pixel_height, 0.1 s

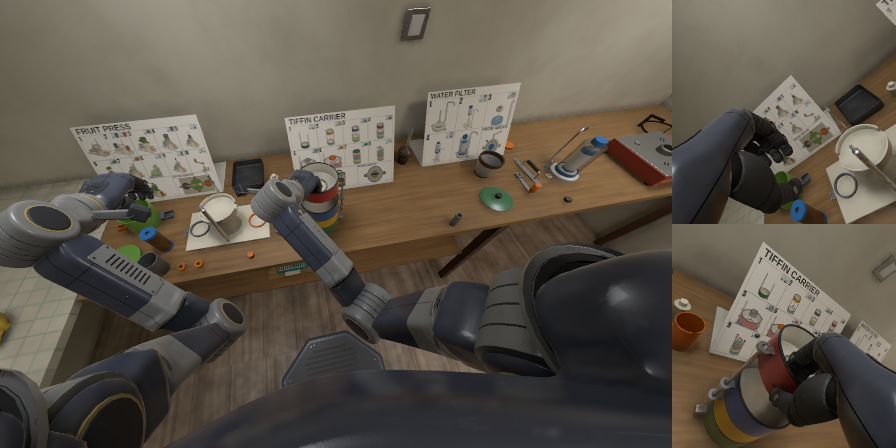R -95 526 436, 10 97 23, 21 -24 95, 0, tips 19 41 123, 21 55 125, 4 49 123, -12 50 122, -27 52 109. L -439 413 316, -17 94 30, 18 33 -93, 27, tips 15 -25 124, 21 -68 125, 4 -68 126, -12 -68 122, -27 -71 109. Base. Camera 744, 0 84 54, 100 0 0

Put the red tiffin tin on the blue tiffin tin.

R304197208500500500500t490527485i498479490m500493496l499498499 L145203331500500500499t500500500i500499501m500500500
